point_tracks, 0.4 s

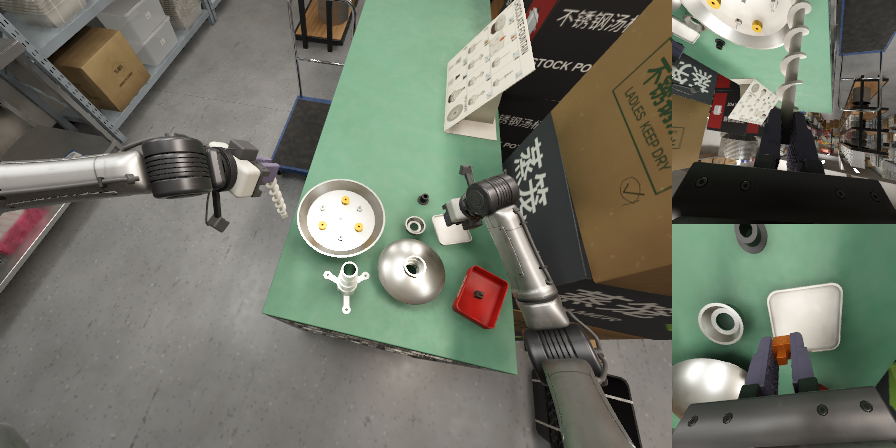R 324 -16 703, -3 27 96, 98 -16 7, 16. L -135 -106 498, 46 -18 87, -76 -59 28, 10. Base. Camera 716, 0 -43 -90
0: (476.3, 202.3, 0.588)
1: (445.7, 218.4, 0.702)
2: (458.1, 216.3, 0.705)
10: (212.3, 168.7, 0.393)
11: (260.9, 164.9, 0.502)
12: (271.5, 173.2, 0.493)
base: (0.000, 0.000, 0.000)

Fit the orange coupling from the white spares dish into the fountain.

0: (431.9, 191.7, 0.554)
1: (409.1, 210.7, 0.668)
2: (416.1, 208.5, 0.671)
10: (212.0, 168.7, 0.393)
11: (262.4, 166.3, 0.500)
12: (269.4, 171.8, 0.495)
